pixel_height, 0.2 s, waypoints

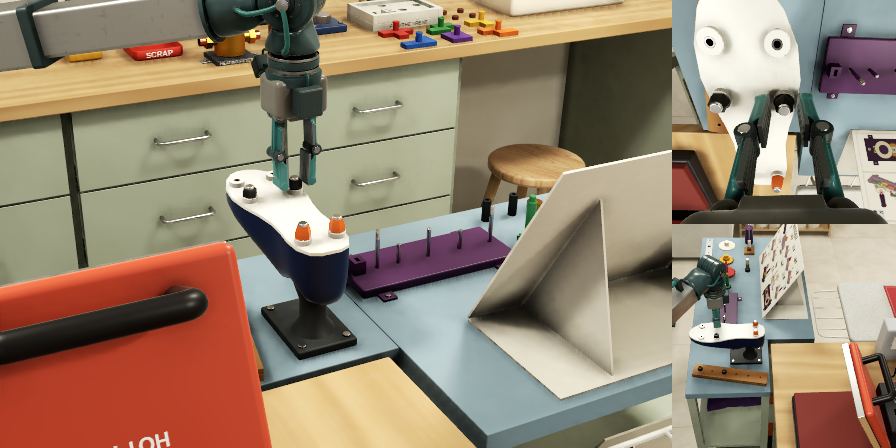R -49 497 1162, 0 100 0, 86 0 51, 26. Base. Camera 667, 0 44 90, 100 -1 0

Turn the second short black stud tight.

R293173171500500500474 B500500500
